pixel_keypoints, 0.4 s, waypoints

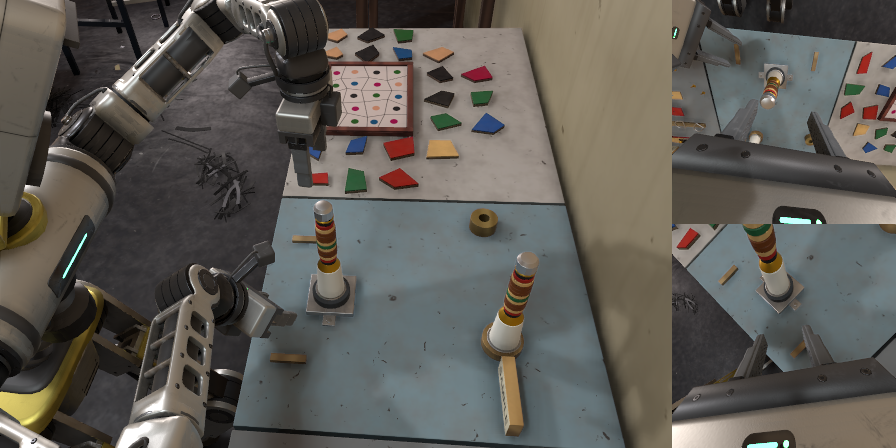R -95 130 881, 41 21 89, 77 44 -46, 50. L -34 -93 831, 5 68 74, 23 -72 65, 70. Base. Camera 848, -5 -67 -74

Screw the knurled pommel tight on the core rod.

R393613500422607500455641500 L461278517477355515461413516 B500500500
